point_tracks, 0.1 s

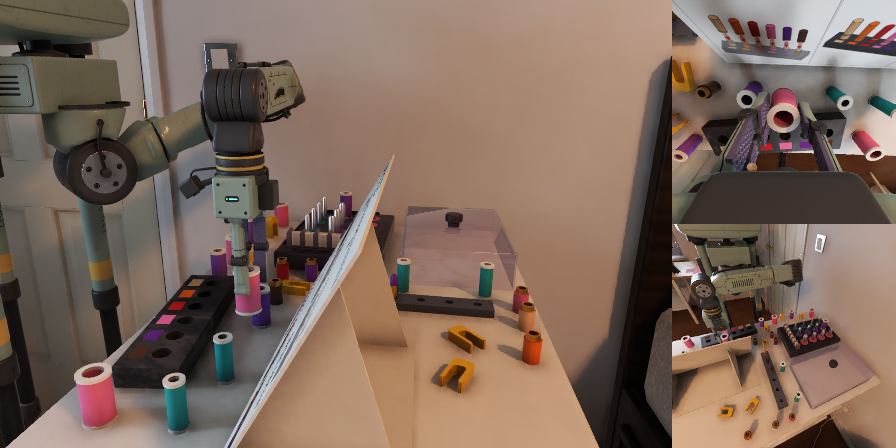R -125 72 714, 1 96 28, -13 28 -95, 35. Base. Camera 377, -1 -96 -28
0: (241.2, 191.1, 0.680)
1: (251.9, 267.3, 0.740)
2: (240.1, 282.0, 0.687)
base: (0.000, 0.000, 0.000)

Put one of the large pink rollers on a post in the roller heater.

0: (258.1, 165.8, 0.707)
1: (266.3, 242.3, 0.762)
2: (257.5, 252.4, 0.718)
